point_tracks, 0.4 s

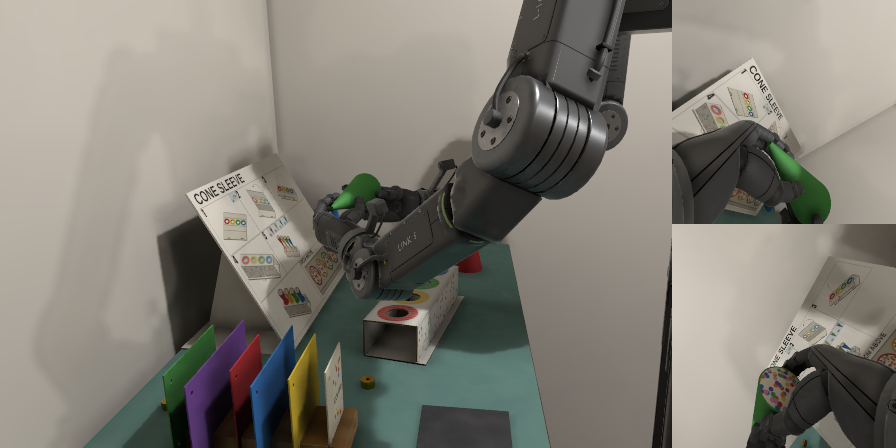R 46 -52 990, -57 -3 -82, -82 -7 57, 52, tips 13 7 104, 20 73 106, 5 70 106, -8 34 56, -18 33 50. L 13 -35 933, 27 -52 81, 95 0 -31, 23, tips 13 -18 104, 20 -53 105, 5 -53 105, -9 -35 47, -18 -35 43. Base. Camera 440, -5 -96 -26
0: (396.4, 197.1, 1.089)
1: (380.7, 193.2, 0.970)
2: (344.7, 191.5, 1.010)
3: (0.013, 0.007, 0.104)
4: (0.020, 0.073, 0.106)
5: (0.005, 0.070, 0.106)
6: (-0.008, 0.034, 0.056)
7: (-0.018, 0.033, 0.050)
10: (322.1, 241.7, 0.836)
11: (356.4, 200.6, 0.927)
12: (330.7, 200.8, 0.940)
13: (0.013, -0.018, 0.104)
14: (0.020, -0.053, 0.105)
15: (0.005, -0.053, 0.105)
16: (-0.009, -0.035, 0.047)
17: (-0.018, -0.035, 0.043)
base: (0.000, 0.000, 0.000)

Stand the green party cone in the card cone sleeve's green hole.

0: (396.2, 196.8, 1.088)
1: (375.8, 193.4, 0.973)
2: (348.6, 192.1, 1.004)
3: (0.013, 0.016, 0.104)
4: (0.020, 0.069, 0.106)
5: (0.005, 0.064, 0.105)
6: (-0.008, 0.034, 0.054)
7: (-0.018, 0.033, 0.048)
10: (320.9, 242.1, 0.833)
11: (355.1, 200.8, 0.924)
12: (330.0, 201.0, 0.937)
13: (0.013, -0.017, 0.104)
14: (0.020, -0.054, 0.105)
15: (0.005, -0.054, 0.105)
16: (-0.009, -0.034, 0.047)
